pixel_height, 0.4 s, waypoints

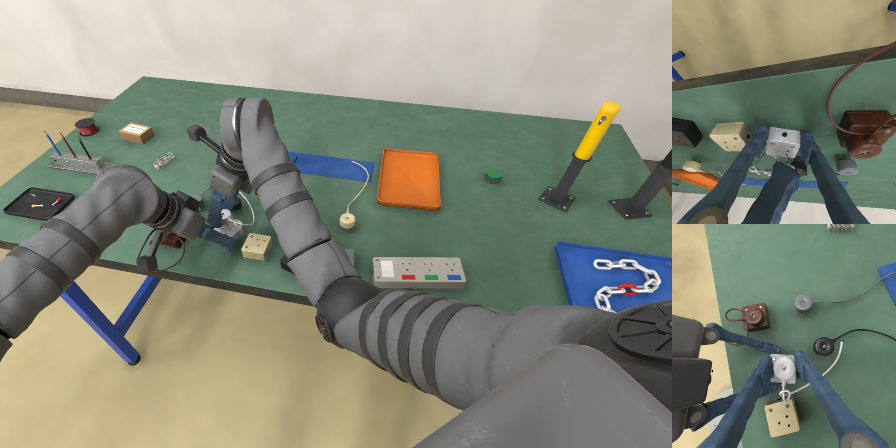R -242 541 550, -41 90 12, 32 2 95, 33. L -251 584 519, 26 87 42, -85 0 52, 48. Camera 607, 0 72 69, 100 0 0

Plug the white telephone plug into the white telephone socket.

R222215057500500500489 L218237019500499500489
